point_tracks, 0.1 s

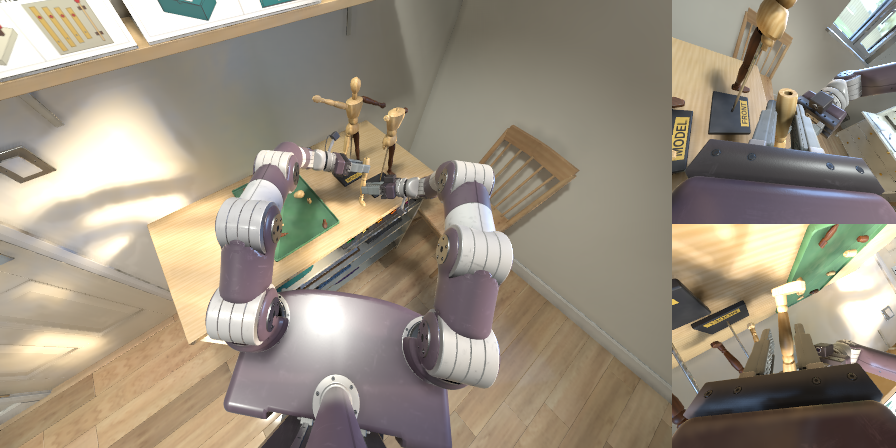R 120 -138 862, -83 -8 56, -53 46 -71, 31. L 106 -210 826, 95 6 30, 22 57 -79, 24. Base. Camera 801, 0 -52 -86
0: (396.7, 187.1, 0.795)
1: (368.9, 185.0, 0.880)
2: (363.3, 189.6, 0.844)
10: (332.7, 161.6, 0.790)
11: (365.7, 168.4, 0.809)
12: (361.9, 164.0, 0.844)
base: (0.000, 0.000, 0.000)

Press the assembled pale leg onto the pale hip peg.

0: (403.2, 186.4, 0.782)
1: (374.4, 183.3, 0.865)
2: (369.0, 189.3, 0.832)
10: (332.8, 161.6, 0.790)
11: (364.7, 167.2, 0.818)
12: (363.0, 165.2, 0.834)
